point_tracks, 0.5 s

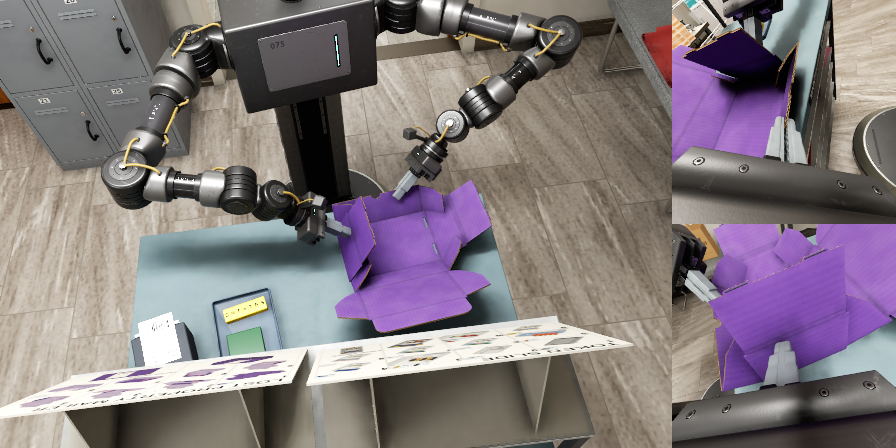R 21 19 1447, 80 34 50, 0 83 -56, 0. L 153 -75 1514, -61 76 21, -13 -37 92, 3. Base. Camera 1279, -8 -55 -83
0: (302.0, 213.6, 1.387)
1: (343.8, 227.5, 1.453)
2: (343.9, 234.6, 1.441)
10: (428.3, 154.4, 1.489)
11: (395.9, 191.1, 1.525)
12: (398.0, 194.0, 1.504)
base: (0.000, 0.000, 0.000)

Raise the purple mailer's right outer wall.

0: (278.3, 223.5, 1.400)
1: (325.6, 232.4, 1.451)
2: (325.5, 239.6, 1.440)
10: (428.6, 157.3, 1.491)
11: (396.2, 193.5, 1.529)
12: (398.0, 196.3, 1.511)
base: (0.000, 0.000, 0.001)
